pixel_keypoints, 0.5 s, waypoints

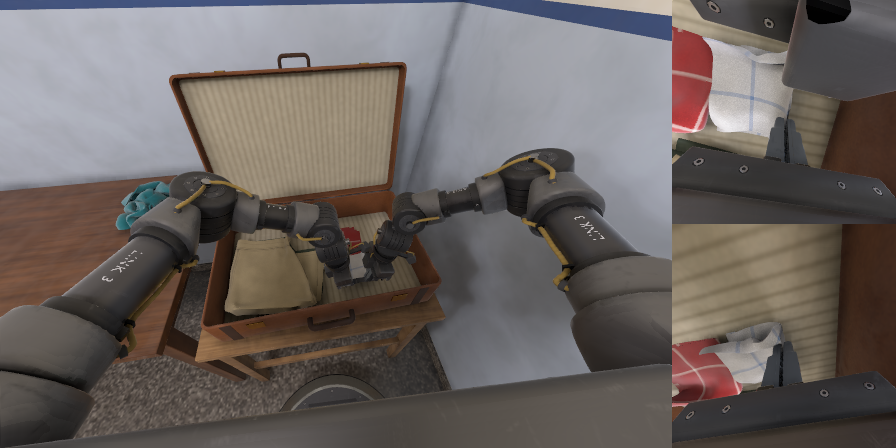R 105 171 728, -23 67 71, 17 74 -65, 2. L 35 182 719, 23 61 76, 18 74 -65, 3. Base. Head -6 49. Camera 711, 0 -66 -75

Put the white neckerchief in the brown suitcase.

R544546502531577491532582498 L502556503511588499510583491 B500500500
